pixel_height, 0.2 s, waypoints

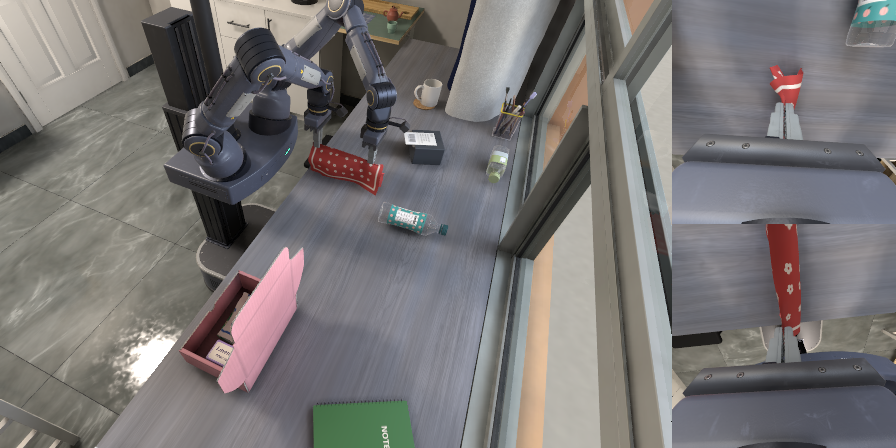R -35 776 1055, -2 100 -5, -40 -5 -91, 2. L 146 775 973, -2 100 -5, -40 -5 -92, 2. Base. Camera 891, 3 75 66, 100 -4 0

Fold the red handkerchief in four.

R320143093497500502498 L372159094497500501498 B500500500
